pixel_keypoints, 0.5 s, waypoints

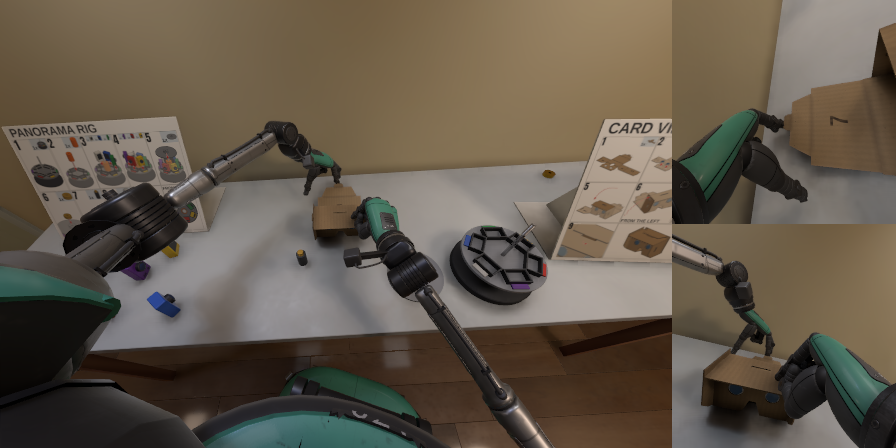R 48 -19 552, -39 1 92, 11 -99 6, 0, tips 21 44 80, 18 46 124, 6 43 75, -10 40 66, -22 39 60. L -43 -120 709, -5 64 77, -85 38 -37, 96, tips 15 10 124, 24 -101 126, 6 -103 125, -10 -40 66, -22 -39 59. Base. Camera 508, -4 -63 -78

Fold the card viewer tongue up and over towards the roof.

R545481530517493524518481525t500501500i500499499m500500500r500500500l500500500 L487396526470453524501436522t500499500i500497499m500500500r500500500l500500500 B500500500
